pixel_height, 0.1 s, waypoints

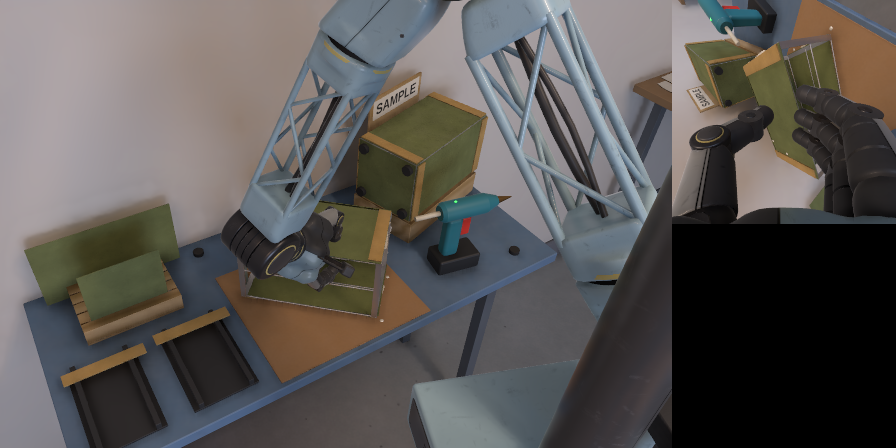R 1 749 801, 32 67 67, -46 73 -51, 24, tips 0 -25 176, 30 22 178, 0 23 178, -30 23 178. Base. Camera 986, 2 65 76, 100 -3 0

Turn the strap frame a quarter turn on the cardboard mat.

R309271180515479484499t500500500i500500500m500499500r500500499 B499500501
